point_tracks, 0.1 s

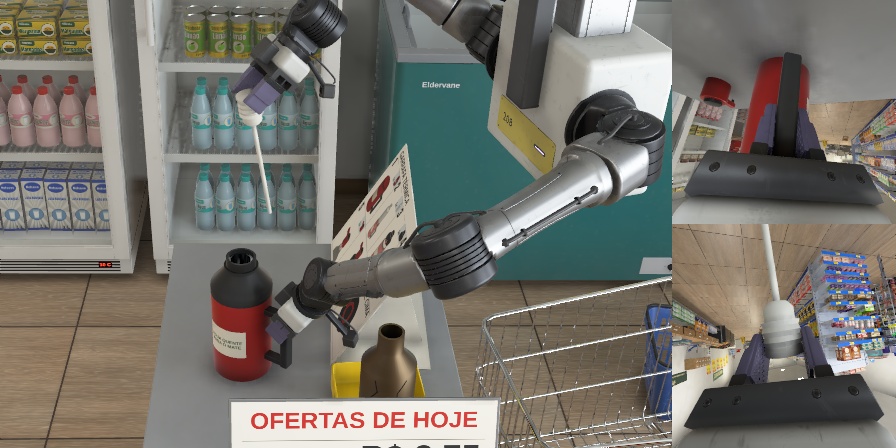R -145 -215 1694, -67 73 11, 43 51 -75, 41. L -99 189 1826, -51 52 68, -51 45 -73, 22. Base. Camera 1281, 4 -84 -54
0: (296.8, 42.1, 1.681)
1: (242.6, 88.0, 1.717)
2: (255.8, 103.2, 1.671)
10: (313.3, 295.8, 1.744)
11: (274.1, 333.3, 1.810)
12: (286.7, 321.1, 1.841)
base: (0.000, 0.000, 0.000)

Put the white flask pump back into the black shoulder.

0: (290.6, 61.8, 1.668)
1: (233.6, 108.3, 1.678)
2: (249.1, 120.5, 1.644)
10: (313.7, 296.0, 1.744)
11: (277.8, 330.3, 1.819)
12: (283.8, 324.5, 1.833)
